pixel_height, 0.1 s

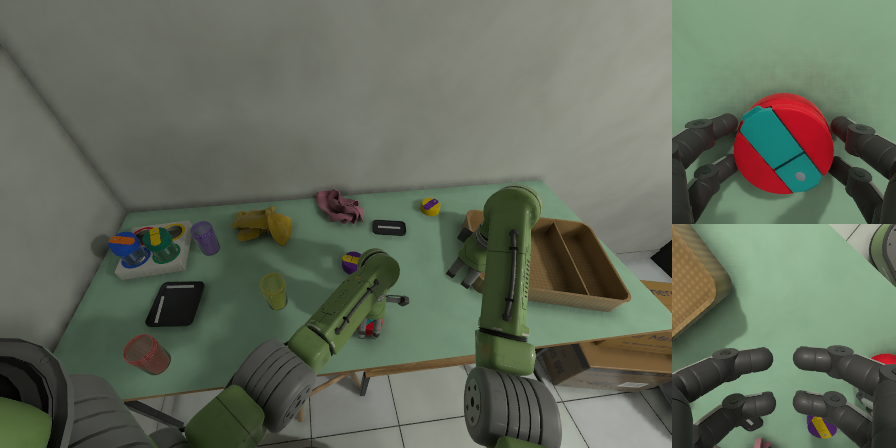R 314 592 400, 4 98 17, -69 15 -71, 13, tips 18 -15 130, 18 14 130, -18 14 131, -18 -14 130. L 93 784 365, 0 100 0, -14 0 -99, 71, tips 18 44 147, 18 -44 147, -18 -44 147, -18 44 147. Base. Camera 806, 0 73 68, 100 0 0

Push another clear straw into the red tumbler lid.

R464269213500500500499t500500500i500500500m500500500r500500500 L368318021500500500479t500491500i500512500m500512500r500488500 B500500500
